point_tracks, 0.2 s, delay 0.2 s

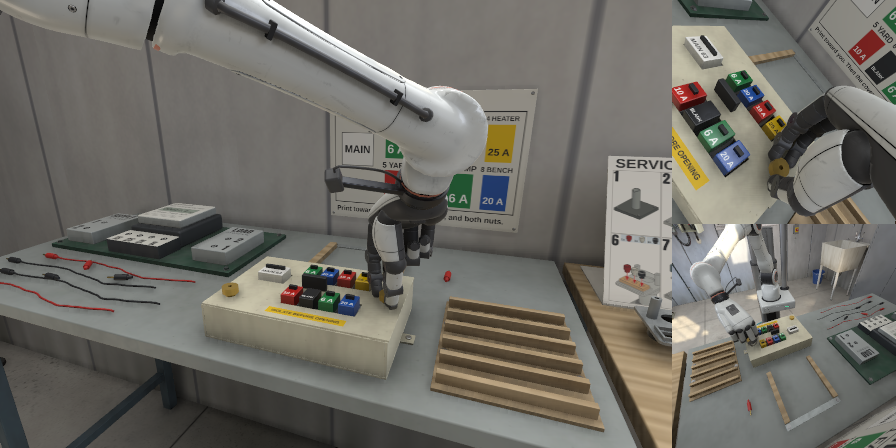R 83 107 605, 1 96 29, -6 -29 95, 16, tips 19 47 176, 35 84 177, 9 86 177, -14 57 89, -30 56 80. Base. Camera 1189, -1 -95 -30
0: (389.2, 218.0, 0.570)
1: (389.0, 295.4, 0.588)
2: (384.6, 284.9, 0.623)
3: (0.019, 0.047, 0.176)
4: (0.035, 0.084, 0.177)
5: (0.009, 0.086, 0.177)
6: (-0.014, 0.057, 0.089)
7: (-0.030, 0.056, 0.080)
base: (0.000, 0.000, 0.000)

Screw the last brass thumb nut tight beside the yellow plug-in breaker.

0: (388.3, 217.2, 0.570)
1: (384.1, 291.9, 0.597)
2: (387.8, 286.4, 0.614)
3: (0.028, 0.090, 0.157)
4: (0.030, 0.065, 0.170)
5: (0.008, 0.067, 0.167)
6: (-0.014, 0.058, 0.082)
7: (-0.030, 0.057, 0.075)
